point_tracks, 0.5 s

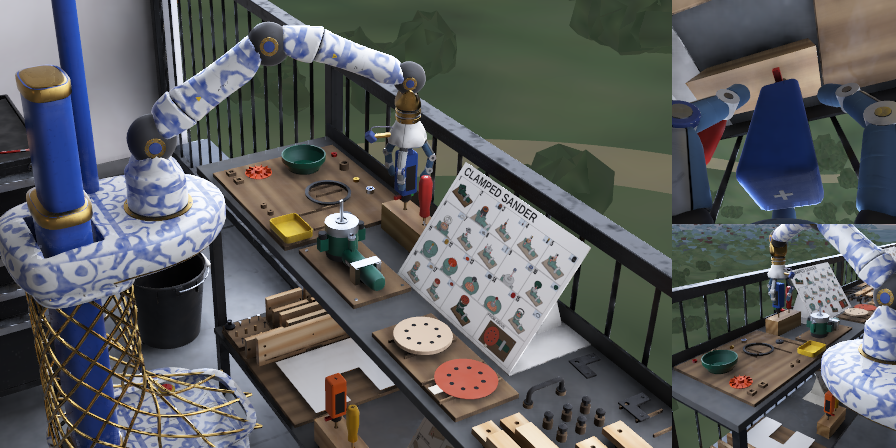R 167 -114 2465, 1 86 51, 28 -49 83, 70, tips 0 -43 147, 37 21 147, -37 21 147. Base. Camera 1298, 0 -86 -50
0: (406.6, 129.6, 2.404)
1: (400.8, 183.9, 2.427)
2: (409.3, 166.9, 2.502)
3: (0.000, -0.043, 0.147)
4: (0.037, 0.021, 0.147)
5: (-0.037, 0.021, 0.147)
base: (0.000, 0.000, 0.000)

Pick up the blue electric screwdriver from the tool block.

0: (406.0, 137.4, 2.414)
1: (400.5, 191.4, 2.438)
2: (409.1, 174.1, 2.512)
3: (0.000, -0.044, 0.146)
4: (0.037, 0.022, 0.147)
